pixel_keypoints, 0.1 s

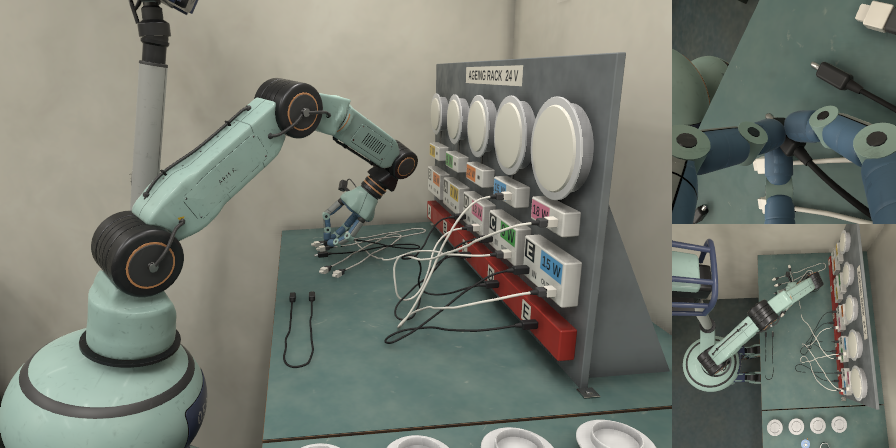R -14 37 1254, -63 76 16, 77 59 25, 5, tips 0 -8 142, 11 3 144, -12 3 144. Base. Camera 1252, -4 -96 -29

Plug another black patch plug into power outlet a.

R526459499492512501497518500t500508496i482493490m519493489 B500500500
